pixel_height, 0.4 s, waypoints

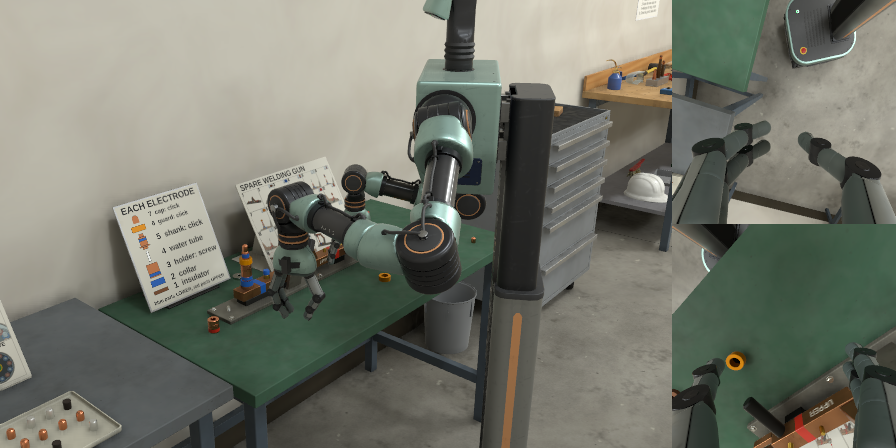R 51 830 1893, 1 100 2, -98 2 -20, 126, tips 0 -75 146, 12 74 147, -12 74 147. L -83 681 1280, 2 100 2, 90 -1 -43, 29, tips 0 24 145, 12 -22 146, -12 -22 146. Base. Camera 940, 0 36 93, 100 1 0

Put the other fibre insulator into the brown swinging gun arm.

R355254111499501500500t500500500i500500500m500501500 L297309260499500502501t500500500i500500500m500500500 B446406499
